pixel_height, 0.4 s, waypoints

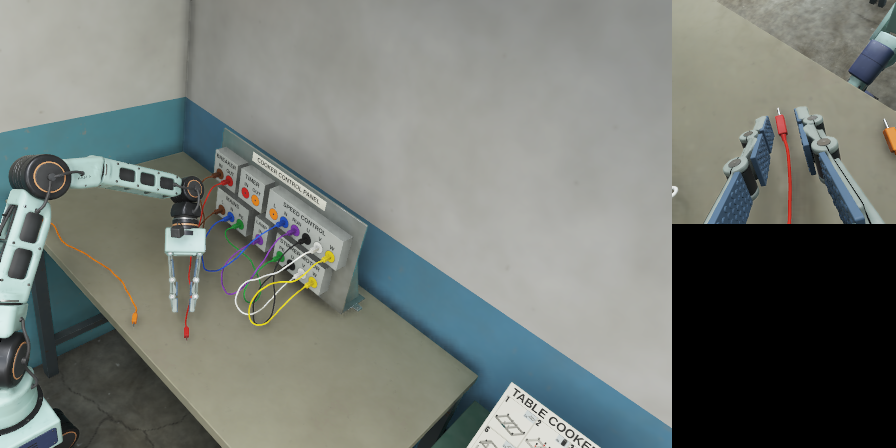R -175 1000 993, 16 70 -69, -97 0 -22, 26. Base. Camera 1072, 12 57 81, 98 -20 0

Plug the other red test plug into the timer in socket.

R186320029500499500500 B500500500
